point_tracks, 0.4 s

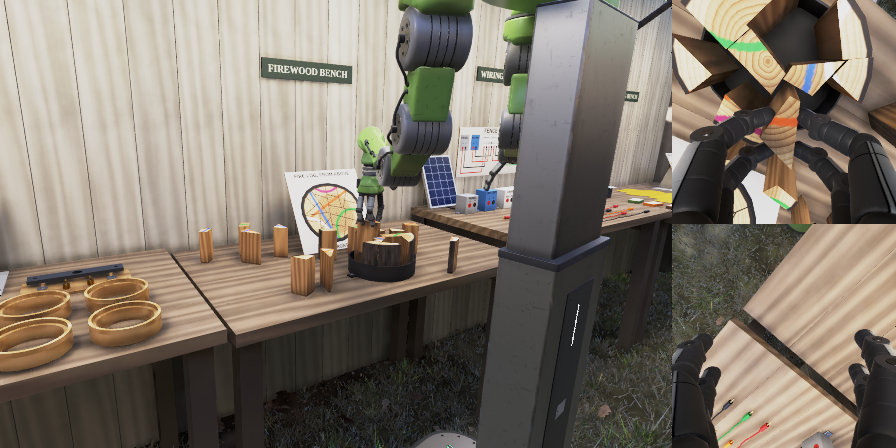R 617 -129 1510, -2 97 24, -97 -7 21, 126, tips 18 -74 147, 18 74 147, -18 74 147, -18 -74 147. L 110 -9 1363, -2 97 24, -48 20 -86, 17, tips 18 17 146, 18 -16 146, -18 -16 146, -18 15 146. Base. Camera 484, 2 -97 -25
0: (511.3, 153.3, 1.481)
1: (529.0, 188.3, 1.494)
2: (485.8, 186.0, 1.525)
3: (0.018, -0.074, 0.147)
4: (0.018, 0.074, 0.147)
5: (-0.018, 0.074, 0.147)
6: (-0.018, -0.074, 0.147)
10: (370.2, 183.3, 1.335)
11: (366.5, 221.2, 1.348)
12: (371.1, 219.0, 1.379)
13: (0.018, 0.017, 0.146)
14: (0.018, -0.016, 0.146)
15: (-0.018, -0.016, 0.146)
16: (-0.018, 0.015, 0.146)
base: (0.000, 0.000, 0.000)

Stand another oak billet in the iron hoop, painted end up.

10: (372.3, 190.7, 1.343)
11: (369.7, 227.9, 1.362)
12: (372.4, 226.4, 1.381)
13: (0.018, 0.002, 0.140)
14: (0.018, 0.004, 0.138)
15: (-0.019, 0.004, 0.138)
16: (-0.019, -0.006, 0.137)
